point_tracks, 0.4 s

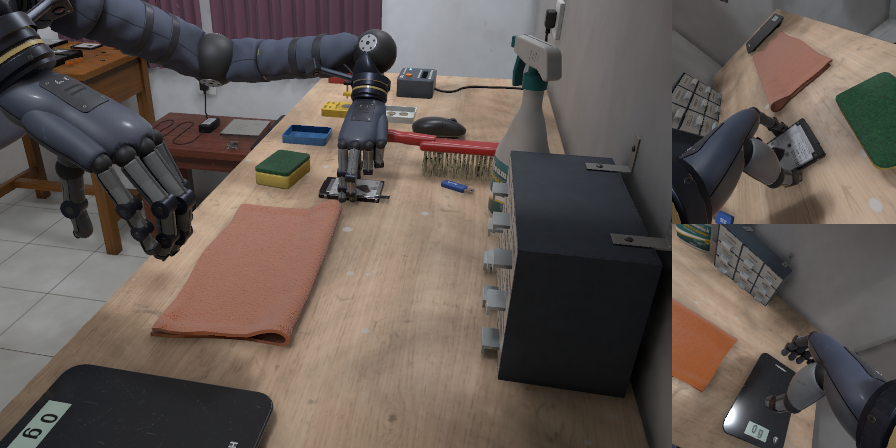R -174 3 514, 1 88 47, 98 9 -18, 70, tips 15 4 125, 21 89 125, 4 89 126, -12 89 121, -28 91 108. L 28 -68 1023, 0 89 46, 22 -45 87, 67, tips 16 -7 125, 23 -91 128, 6 -88 125, -10 -40 59, -21 -40 53. Camera 1233, 0 -88 -47
0: (100.5, 85.8, 0.458)
1: (79.1, 222.0, 0.522)
2: (177.3, 231.7, 0.506)
3: (0.015, 0.004, 0.125)
4: (0.021, 0.089, 0.125)
5: (0.004, 0.089, 0.126)
6: (-0.012, 0.089, 0.121)
7: (-0.028, 0.091, 0.108)
10: (352.3, 112.5, 0.968)
11: (356.4, 172.3, 1.061)
12: (346.1, 192.8, 0.985)
13: (0.016, -0.007, 0.125)
14: (0.023, -0.091, 0.128)
15: (0.006, -0.088, 0.125)
16: (-0.010, -0.040, 0.059)
17: (-0.021, -0.040, 0.053)

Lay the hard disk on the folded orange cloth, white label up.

0: (101.5, 85.9, 0.458)
1: (79.7, 222.0, 0.523)
2: (178.2, 231.7, 0.506)
4: (0.021, 0.090, 0.126)
5: (0.004, 0.090, 0.126)
10: (348.0, 92.7, 0.938)
11: (349.6, 157.4, 1.025)
12: (344.6, 174.2, 0.961)
13: (0.015, -0.034, 0.121)
14: (0.023, -0.089, 0.128)
15: (0.006, -0.068, 0.121)
16: (-0.011, -0.042, 0.057)
17: (-0.021, -0.042, 0.051)
